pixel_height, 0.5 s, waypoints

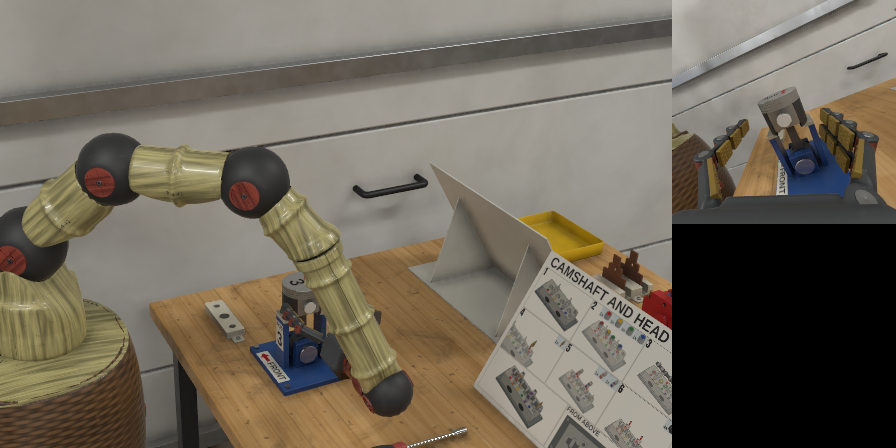R -20 944 1557, -46 0 89, 83 34 43, 110. Base. Camera 1092, 1 44 90, 100 -2 0

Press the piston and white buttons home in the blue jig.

R316309161496498478500 B500500500
